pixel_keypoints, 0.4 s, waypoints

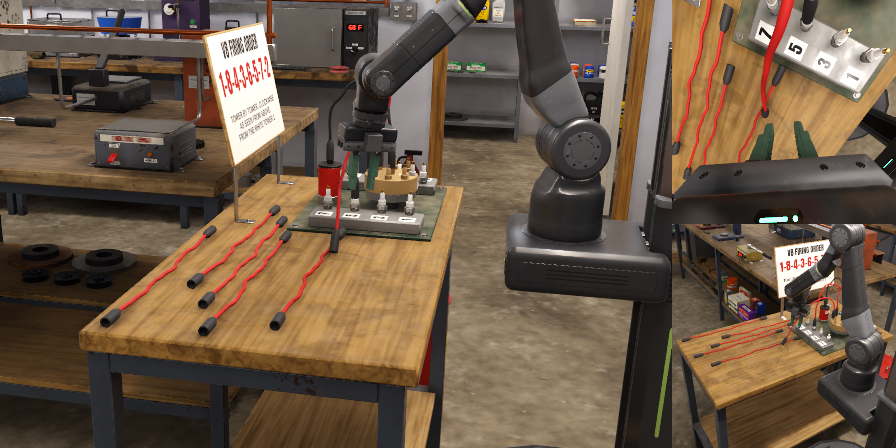R 52 -83 1715, -11 94 32, 94 0 33, 28. Base. Camera 576, 2 -95 -30

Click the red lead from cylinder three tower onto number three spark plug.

R507393473490473489514476478 B500500500
